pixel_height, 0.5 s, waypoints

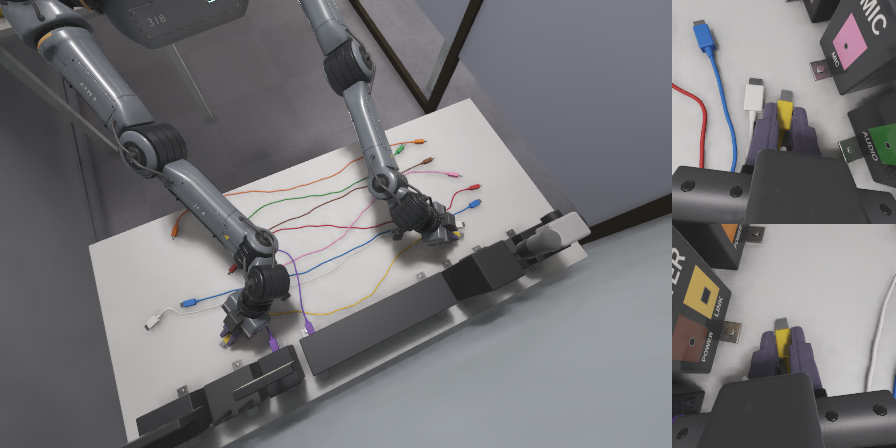R -234 767 -1, -52 71 -48, -68 0 73, 15. L 317 767 252, 70 71 -1, -1 0 -100, 15. Base. Camera 794, 1 94 34, 100 -2 0

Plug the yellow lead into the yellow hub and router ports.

R221335079501463500485 L427240080500530501485 B500500500
